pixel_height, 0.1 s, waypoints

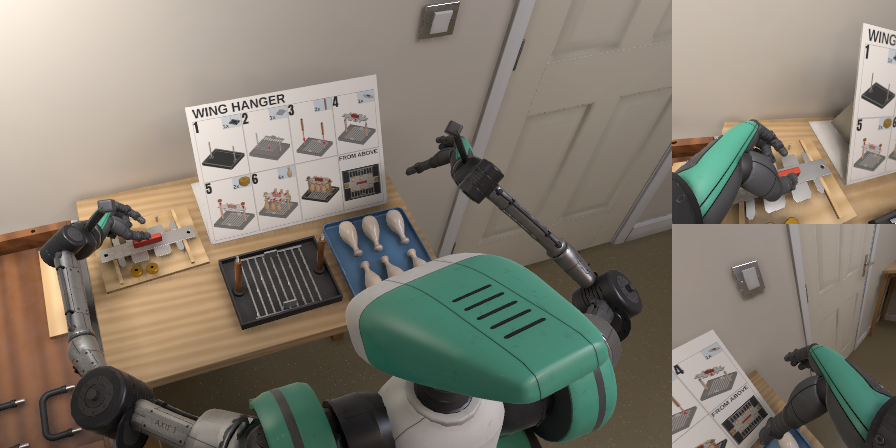R 266 958 1020, -60 65 47, 62 1 79, 96, tips 15 -12 123, 21 106 124, 4 106 125, -13 107 122, -28 104 102. L -314 1094 902, 64 71 29, 41 0 -91, 16, tips 15 -25 124, 15 -69 126, 6 -44 74, -10 -40 66, -21 -39 60. Base. Camera 1166, 6 76 65, 100 -8 0

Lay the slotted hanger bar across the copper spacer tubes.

R426155209500499501500i500500500r500500500 L143236040500500500501t500500501i500500500m500500500r500500500l501500499 B500500500
